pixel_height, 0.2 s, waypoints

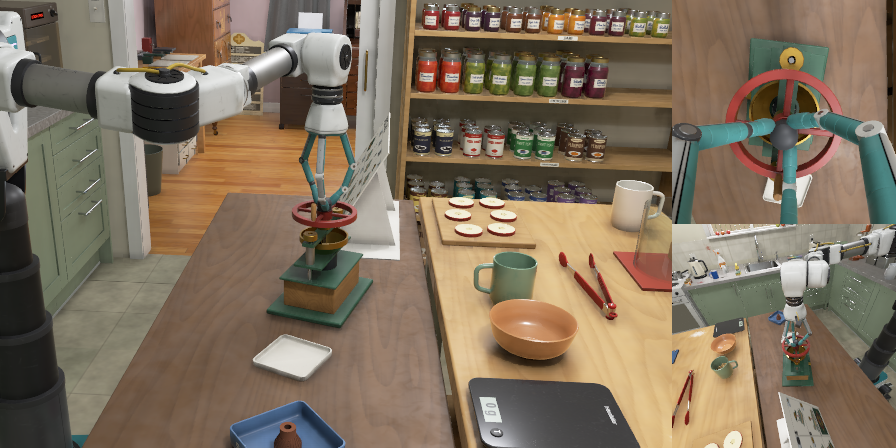R -9 482 1342, 0 100 0, 73 0 -69, 21, tips 0 -17 198, 16 1 198, -12 14 199. Base. Camera 700, 1 37 93, 100 -3 0

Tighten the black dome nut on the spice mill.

R323201219500501500485t501516495i470508491m513468489 B500500500
